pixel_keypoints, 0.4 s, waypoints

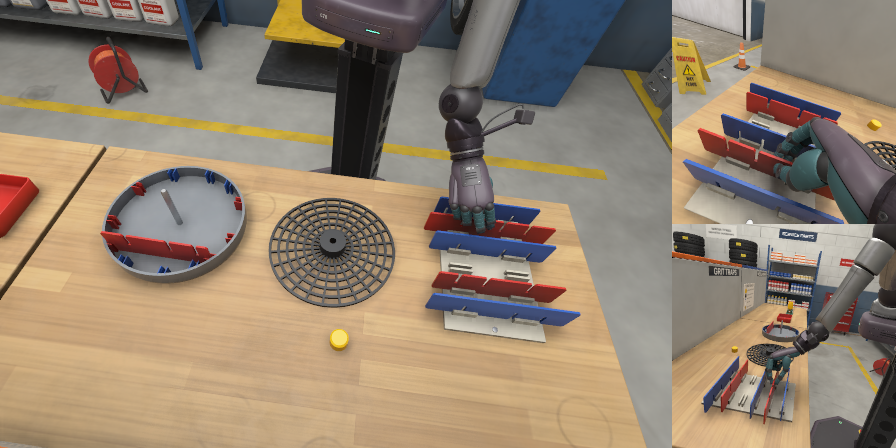R 295 -4 722, 35 64 69, -15 76 -63, 0, tips 15 39 124, 24 54 125, 6 54 125, -10 40 64, -21 39 58. Base. Camera 630, 5 -58 -82

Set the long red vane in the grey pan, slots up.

R652397426t501511496i499495498m500493497r500500496l501501497 B500500500
